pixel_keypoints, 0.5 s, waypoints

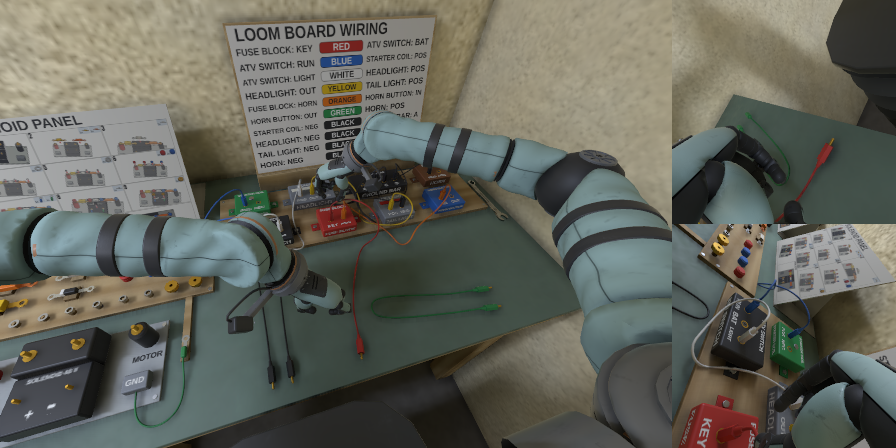R -11 -65 628, 0 59 81, -97 -20 15, 13, tips 13 21 104, 13 57 105, 5 36 62. L -23 151 462, -5 59 80, -100 -7 -2, 10, tips 14 -23 90, 14 -56 91, 5 -36 63. Base. Head -16 43. Camera 546, 2 -67 -74

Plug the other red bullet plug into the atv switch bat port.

R493397499500458500490455498t500500500i500500500m500500500 L530612623518670556531669559t500500500i500500501m500500500 B500500500 E499500
